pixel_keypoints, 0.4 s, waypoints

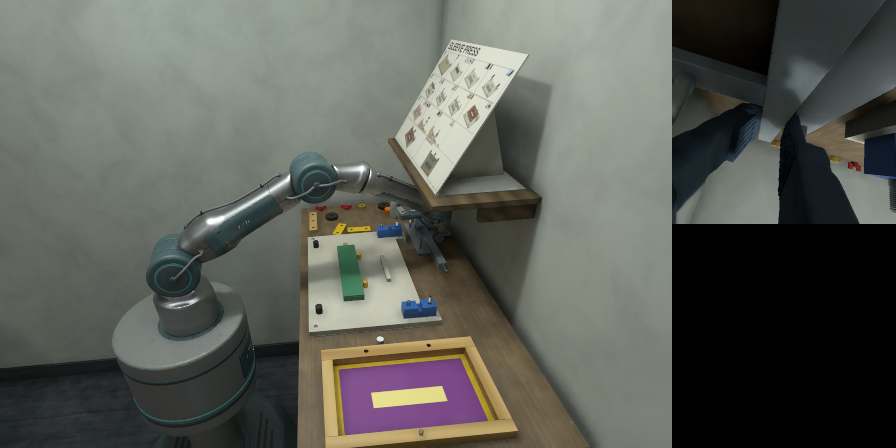R 285 5 1348, -2 21 98, -100 9 -3, 23. Base. Camera 1491, -6 -88 -48

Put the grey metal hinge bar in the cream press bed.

R591485497586496497578498498 B500500500
